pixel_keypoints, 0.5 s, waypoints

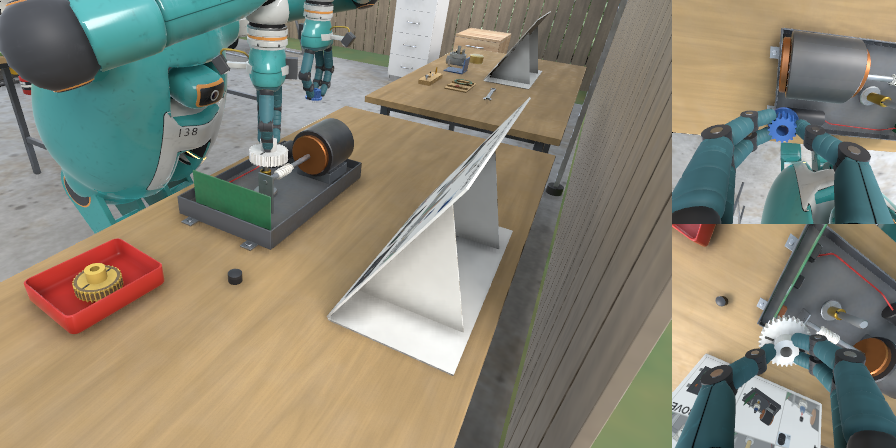R -113 -143 755, -7 85 53, -7 -53 84, 16, tips 0 -16 145, 12 16 146, -12 17 147. L -48 -299 1006, -7 84 53, -43 46 -78, 20, tips 0 19 145, 12 -16 146, -12 -19 146. Base. Camera 1272, 7 -84 -53

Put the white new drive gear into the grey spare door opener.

R428233616427336617429332598t500526487i500479491m500478491 L481213500476301506480297494t500483494i500513495m500518492 B500500500
